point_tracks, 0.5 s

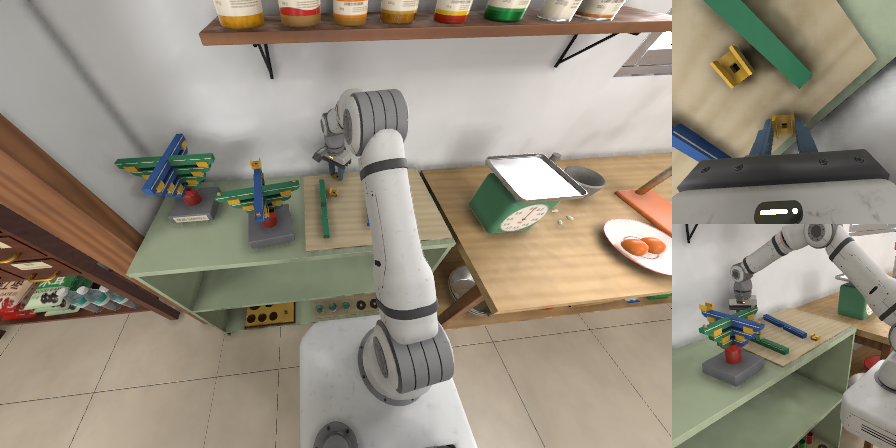R 3 -197 902, 5 56 83, -79 -48 38, 29. Base. Camera 610, 0 -62 -78
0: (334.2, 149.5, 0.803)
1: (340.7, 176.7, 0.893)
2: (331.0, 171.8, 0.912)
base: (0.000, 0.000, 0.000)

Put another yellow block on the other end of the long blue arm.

0: (331.7, 136.0, 0.731)
1: (335.9, 165.4, 0.827)
2: (331.3, 163.4, 0.834)
